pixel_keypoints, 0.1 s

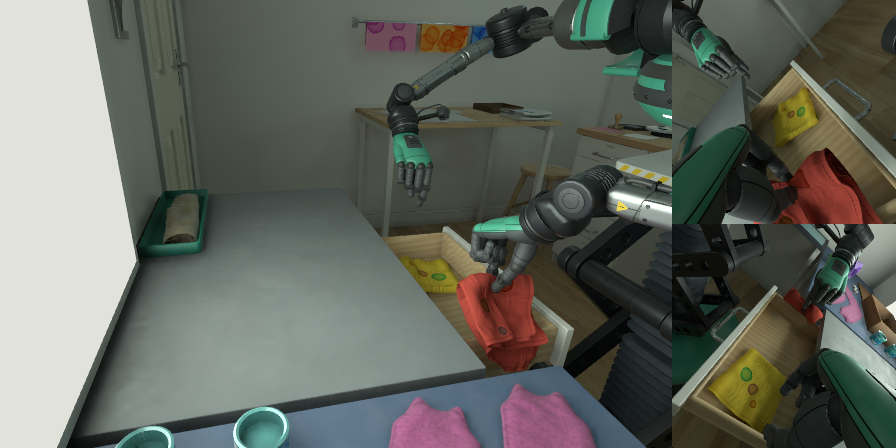R 177 -62 915, -3 92 39, 22 39 -90, 22, tips 15 22 124, 15 73 126, 7 44 74, -10 40 66, -21 39 59. L 251 91 652, -17 89 42, 22 45 -87, 0, tips 15 -38 124, 17 -53 125, 7 -45 63, -10 -43 56, -22 -42 51. Base. Camera 1089, 2 -92 -39

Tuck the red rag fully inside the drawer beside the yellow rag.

R584377500575454497580461503t500500500i500500500m500500500r500500500l500500500 L682482502659590499651577505t504473488i505526486m500500500r500500500l500500500 B500500500
